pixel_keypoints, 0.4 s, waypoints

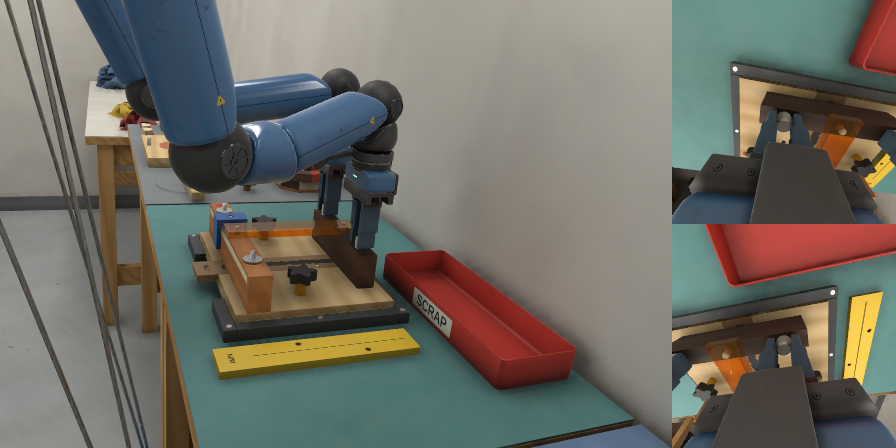R 44 23 986, -10 94 33, 36 34 -87, 21. L -16 -35 1134, -10 94 34, 35 35 -87, 22. Base. Camera 1326, 10 -94 -33

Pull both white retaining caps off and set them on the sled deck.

R533418501521515497529525505 L497382501494476504488468497 B500500500
